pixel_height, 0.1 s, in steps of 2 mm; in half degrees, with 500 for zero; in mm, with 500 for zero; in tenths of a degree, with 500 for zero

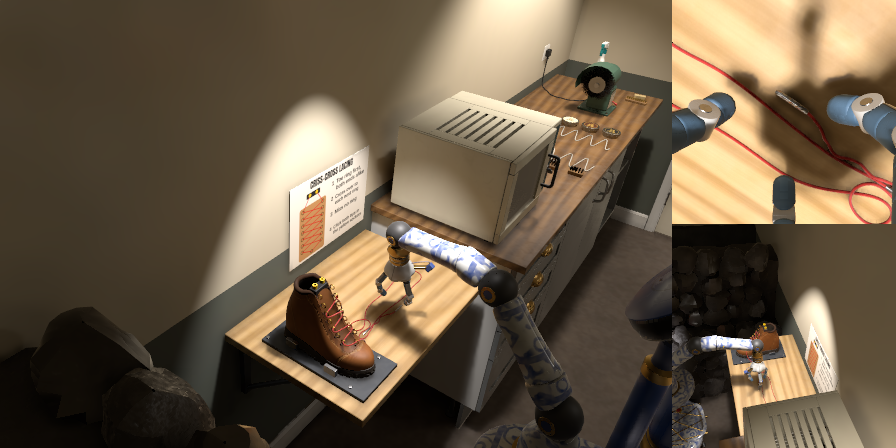R 253 1166 1425, 13 98 18, -56 22 -80, 73, tips 0 -45 147, 35 20 147, -41 24 146. Base. Camera 2038, 3 54 84, 100 -5 0

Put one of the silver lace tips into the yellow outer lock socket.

R399291436500500500538t500479500i522513500m484509501 B500500500
